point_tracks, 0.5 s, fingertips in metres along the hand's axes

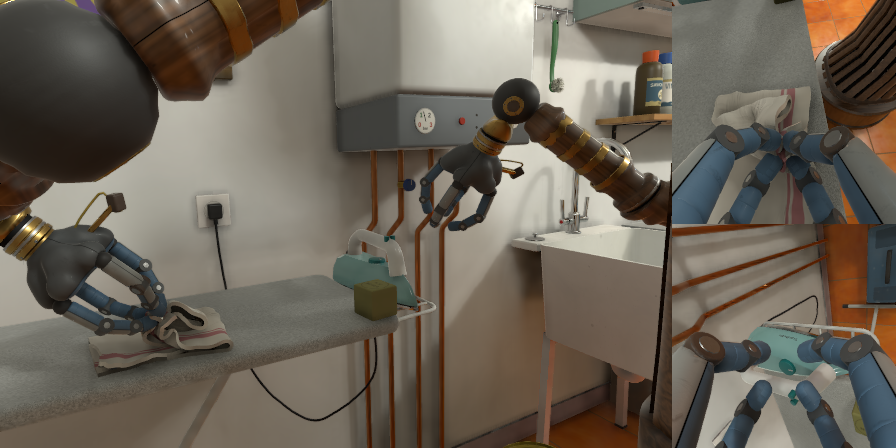R 237 -20 946, -33 73 59, -54 37 -76, 45, tips 0 -32 179, 32 0 179, 0 32 178, -32 0 179. L -290 137 663, 67 60 43, 72 -38 -59, 8, tips 0 11 178, 15 -2 178, -1 -16 173, -15 -1 178. Camera 1181, -4 -99 -15
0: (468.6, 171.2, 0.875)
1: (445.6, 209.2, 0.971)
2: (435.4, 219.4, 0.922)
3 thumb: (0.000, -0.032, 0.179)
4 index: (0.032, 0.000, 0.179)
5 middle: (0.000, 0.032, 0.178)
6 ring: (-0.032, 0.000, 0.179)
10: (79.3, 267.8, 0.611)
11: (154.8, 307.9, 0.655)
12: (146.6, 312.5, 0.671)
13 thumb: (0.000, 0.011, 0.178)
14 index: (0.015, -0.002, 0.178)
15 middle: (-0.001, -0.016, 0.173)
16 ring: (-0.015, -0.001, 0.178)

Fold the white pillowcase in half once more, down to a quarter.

0: (468.7, 171.2, 0.875)
1: (445.7, 209.2, 0.971)
2: (435.5, 219.5, 0.922)
5 middle: (0.000, 0.032, 0.179)
6 ring: (-0.032, 0.000, 0.178)
10: (35.4, 298.1, 0.593)
11: (121.2, 328.5, 0.639)
12: (117.3, 331.5, 0.652)
13 thumb: (0.000, -0.017, 0.157)
14 index: (-0.024, 0.000, 0.146)
15 middle: (0.000, 0.012, 0.153)
16 ring: (0.027, 0.000, 0.145)
